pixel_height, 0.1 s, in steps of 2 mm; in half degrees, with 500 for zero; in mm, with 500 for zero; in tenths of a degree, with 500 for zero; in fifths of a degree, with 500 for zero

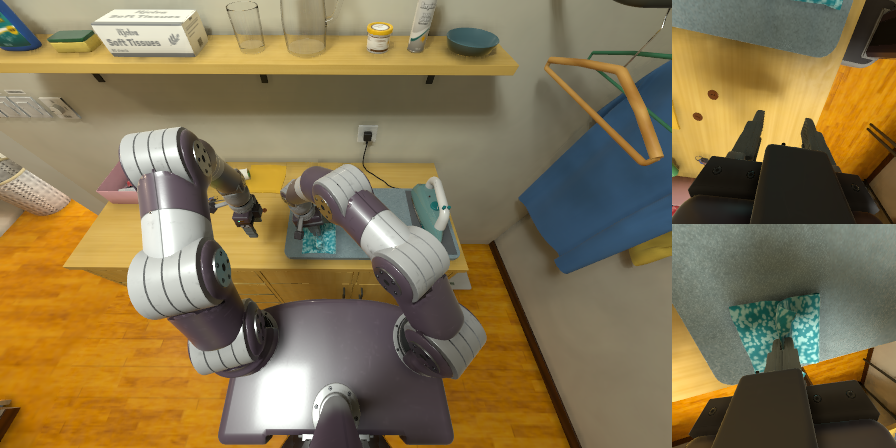R -70 713 423, 22 98 1, 98 -22 4, 4. L -281 663 412, -1 100 0, 0 0 -100, 54. Base. Head 0 57. Camera 1674, 0 84 54, 100 0 0

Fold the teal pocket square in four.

R314232476500500498496 L254226505 B500500500
